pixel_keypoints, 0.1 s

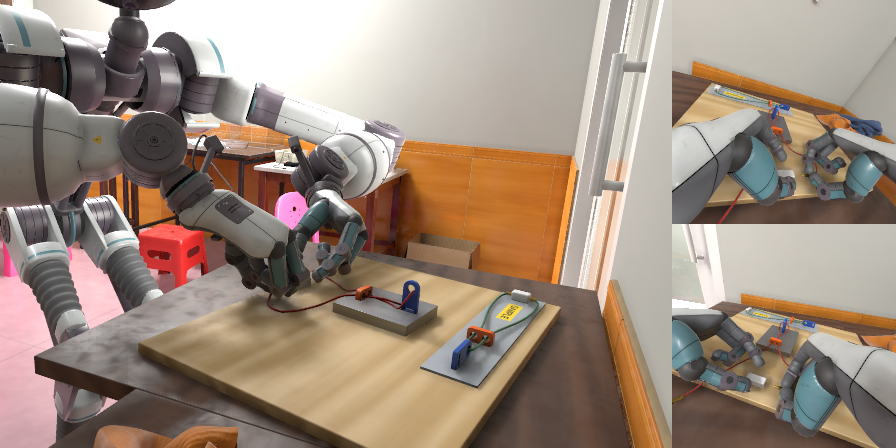R -83 98 754, 19 84 51, 84 13 -53, 0, tips 24 47 133, 28 66 135, 9 56 79. L -42 65 804, -48 68 -56, -85 -18 50, 15, tips 22 -33 153, 23 -83 155, 8 -54 93. Base. Camera 1078, 6 -97 -24

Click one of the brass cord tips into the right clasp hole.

R417496500t501504498i501495497m500500500 L505493503459570501482578500t500500500i500500500m500500500 B500500500
